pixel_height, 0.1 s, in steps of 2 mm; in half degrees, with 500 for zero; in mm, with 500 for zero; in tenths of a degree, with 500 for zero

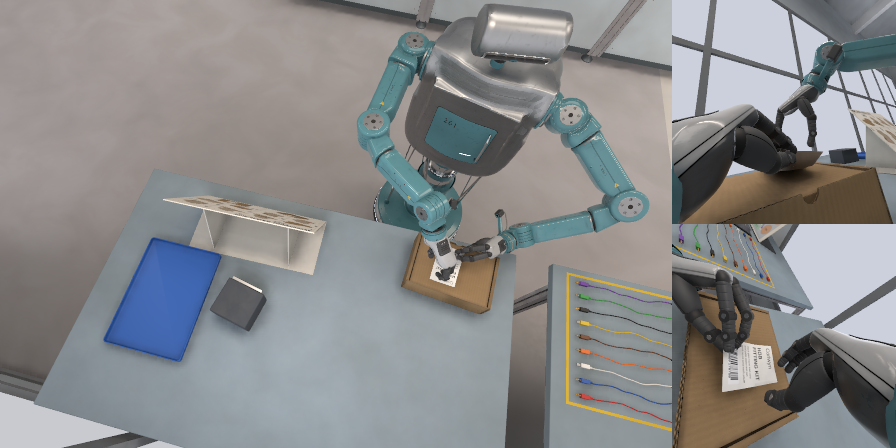R 328 1062 334, 0 100 0, 43 0 -90, 40, tips 15 19 124, 21 75 125, 4 75 125. L 409 1078 374, -92 37 -9, 25 77 58, 0, tips 15 -41 124, 23 -50 125, 4 -53 125. Base. Camera 2056, 3 92 40, 100 -3 0

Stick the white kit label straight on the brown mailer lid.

R436263497500500500501t500500500i500500500m499499500 L459252488499502498500t501484494i498511495m501505498 B500500500
